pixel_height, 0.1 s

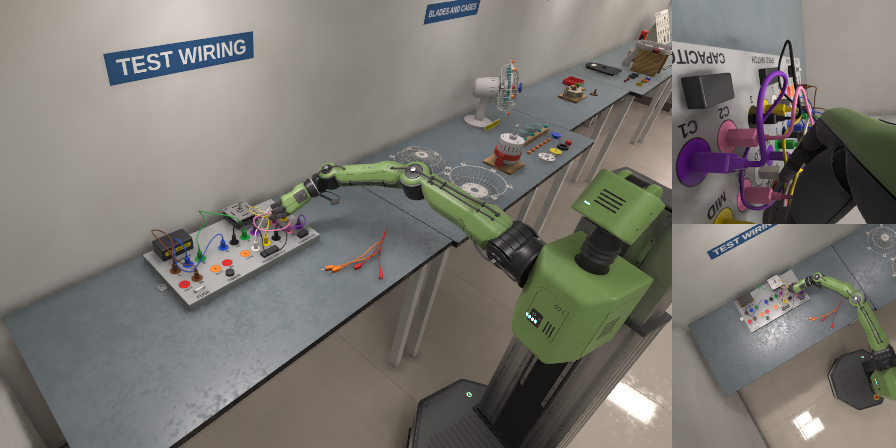R -123 887 1193, -68 68 28, -45 -8 -89, 16, tips 16 25 124, 15 69 125, 7 44 71, -10 40 66. Base. Camera 957, 5 61 79, 100 -9 0

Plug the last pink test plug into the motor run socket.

R279210087493490495499t499499500i500499500m499500502r500500500
